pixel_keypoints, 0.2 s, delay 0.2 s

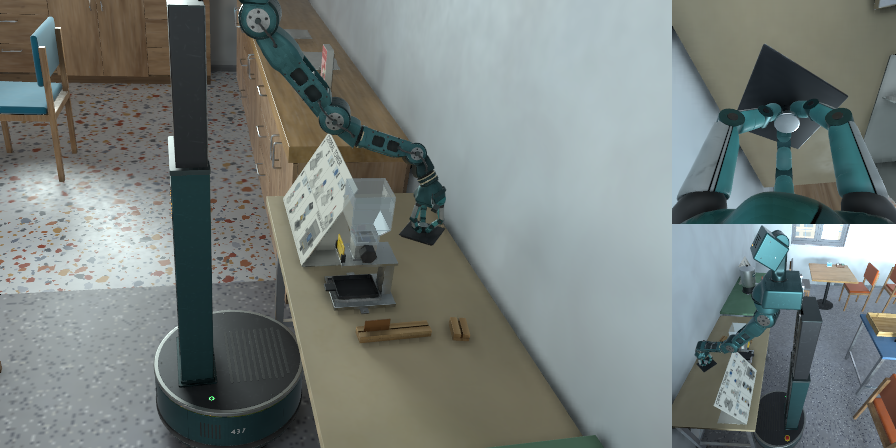R 275 10 1981, -9 85 51, -88 -30 36, 15, tips 0 -13 151, 15 9 152, -15 9 151. Base. Camera 1114, 8 -85 -51

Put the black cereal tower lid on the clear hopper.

R593446496591498497584496495t500519489i475485483m524486485 B500500500
